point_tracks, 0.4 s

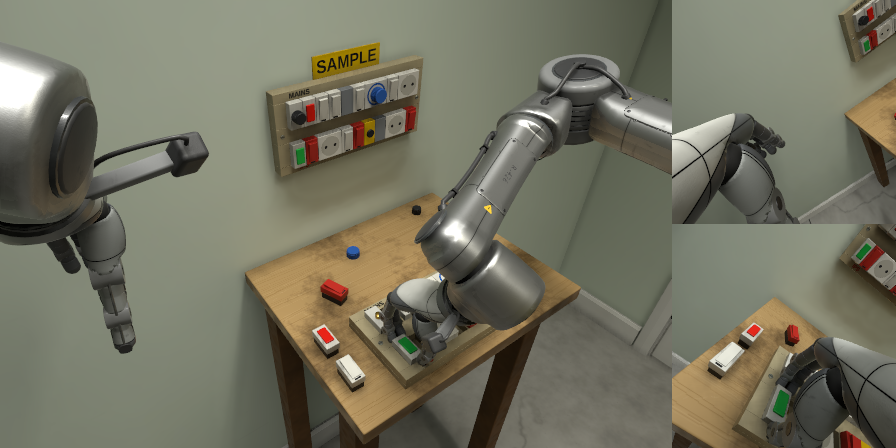R 111 185 692, 1 80 60, -55 -50 67, 41, tips 14 22 134, 25 78 135, 7 78 135, -11 46 60. L -202 60 413, 3 80 60, 56 49 -67, 104, tips 9 10 133, 25 -112 135, 6 -113 135, -11 -113 131. Base. Camera 605, -2 -80 -60
0: (414.7, 287.9, 0.620)
1: (420.6, 357.7, 0.672)
2: (394.7, 330.9, 0.713)
3: (0.014, 0.022, 0.134)
4: (0.025, 0.078, 0.135)
5: (0.007, 0.078, 0.135)
6: (-0.011, 0.046, 0.060)
10: (63.4, 175.1, 0.341)
11: (131.4, 332.3, 0.371)
12: (100.1, 252.6, 0.455)
13: (0.009, 0.010, 0.133)
14: (0.025, -0.112, 0.135)
15: (0.006, -0.113, 0.135)
16: (-0.011, -0.113, 0.131)
base: (0.000, 0.000, 0.000)

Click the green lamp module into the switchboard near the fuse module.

0: (414.7, 282.6, 0.615)
1: (422.1, 354.4, 0.665)
2: (394.3, 326.0, 0.709)
3: (0.014, 0.019, 0.134)
4: (0.026, 0.080, 0.135)
5: (0.007, 0.081, 0.135)
6: (-0.011, 0.045, 0.061)
10: (63.0, 174.7, 0.342)
11: (130.7, 331.8, 0.372)
12: (99.6, 252.2, 0.455)
